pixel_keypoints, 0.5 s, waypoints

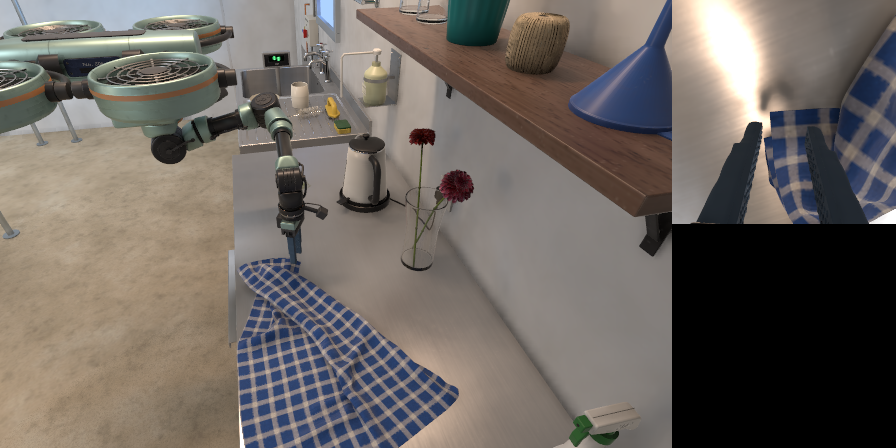R -113 86 1103, 1 80 60, -24 58 -78, 34. Camera 784, -1 -79 -61

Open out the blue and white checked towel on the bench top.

R457506519461547515458563520
